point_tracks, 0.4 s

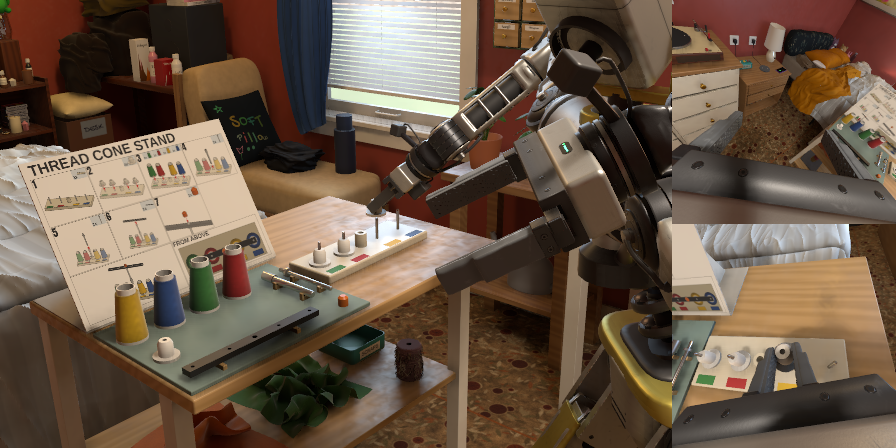R 83 -41 1596, -61 56 56, 47 -32 82, 23. L 88 9 616, -86 43 26, 4 -46 89, 110. Base. Camera 1407, -4 -94 -34
0: (416.1, 167.3, 1.528)
1: (371.7, 206.1, 1.578)
2: (380.8, 199.7, 1.614)
10: (594.6, 165.4, 0.585)
11: (441.6, 198.6, 0.674)
12: (456.0, 278.2, 0.559)
base: (0.000, 0.000, 0.000)

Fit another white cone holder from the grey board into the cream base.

0: (416.6, 171.3, 1.531)
1: (374.8, 208.2, 1.590)
2: (379.0, 205.2, 1.607)
10: (594.7, 165.1, 0.585)
11: (441.6, 198.3, 0.674)
12: (456.1, 277.8, 0.559)
